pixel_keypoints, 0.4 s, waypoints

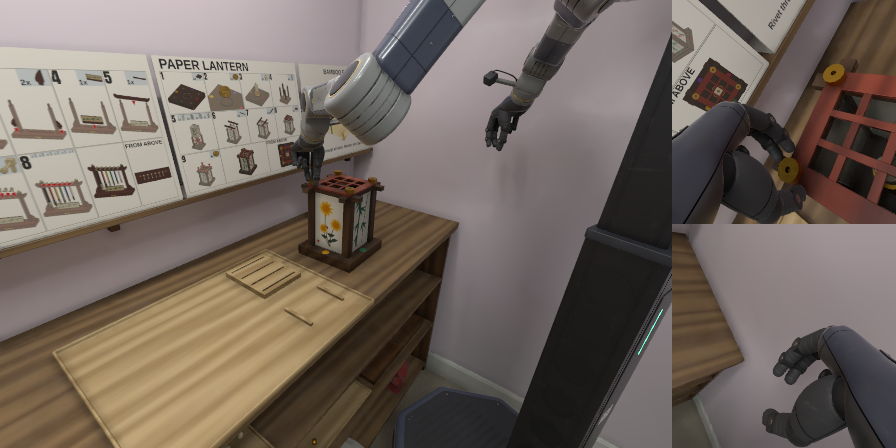R 452 -227 938, -3 91 42, 3 -42 91, 34, tips 15 23 125, 24 71 126, 6 71 125, -10 40 67, -21 39 60. L -62 -125 914, -2 91 41, 31 39 -86, 34, tips 15 -22 124, 24 -71 125, 6 -71 125, -10 -41 66, -22 -39 59. Base. Camera 498, 3 -91 -41

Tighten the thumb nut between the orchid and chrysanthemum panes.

R668312501663382496654376504t500500500i500500500m500500500r500500500l500500499 L476366499482434511470429489t500501500i500500500m500500500r500500500l500500500 B500500500
